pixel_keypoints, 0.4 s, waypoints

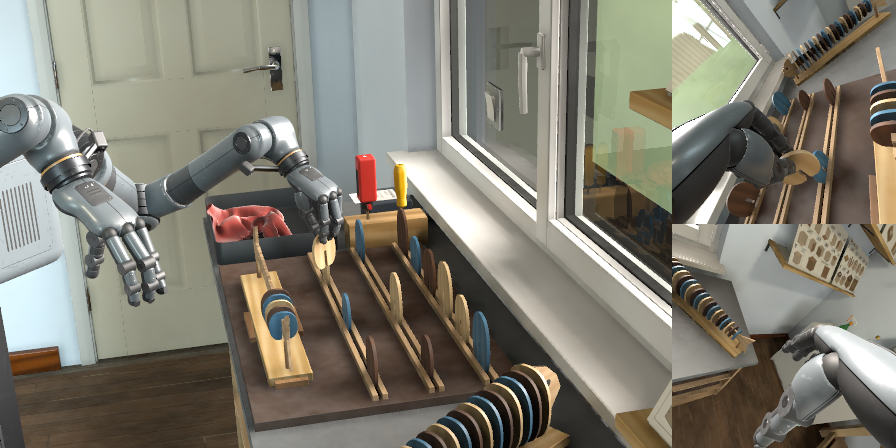R -276 70 1361, 5 94 34, 79 17 -58, 96, tips 17 -13 122, 29 106 123, 6 107 125, -18 107 121. L -26 21 2043, 17 95 27, -74 -6 67, 0, tips 16 -37 123, 24 -53 125, 6 -53 124, -13 -41 58. Base. Camera 1727, -5 -94 -34

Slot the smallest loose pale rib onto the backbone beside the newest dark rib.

R275448500 L446439480452530478455533476t506464480i498522490m500516490r500500499 B500500500
